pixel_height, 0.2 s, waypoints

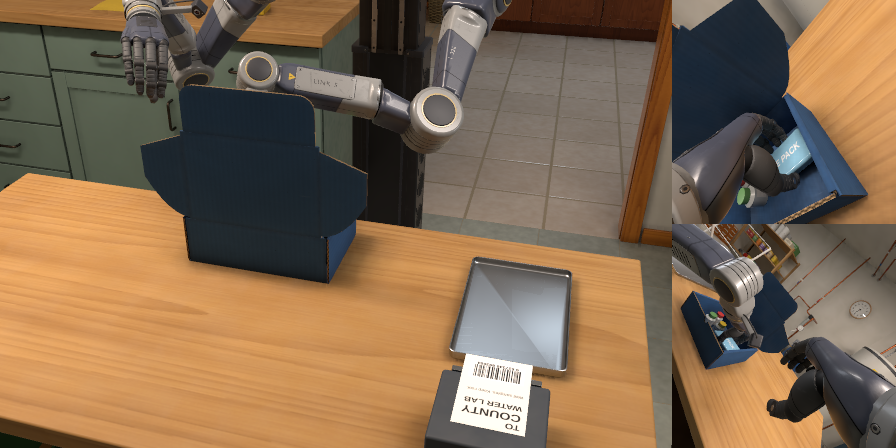R -312 441 1218, -1 88 -47, 31 -44 -84, 58, tips 15 11 124, 21 83 125, 4 84 125, -12 84 122, -27 86 109. L -155 599 1052, 12 98 -13, 29 9 95, 50, tips 15 -15 125, 21 -80 125, 5 -80 125, -13 -74 122, -27 -76 109. Base. Camera 644, 0 50 87, 100 1 0

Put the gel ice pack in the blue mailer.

R154091203500500500499t500500500i500500500m500500500r500500500 L243231025500500500486t501482498i500511499m500506499r500500500l500500500 B500500500
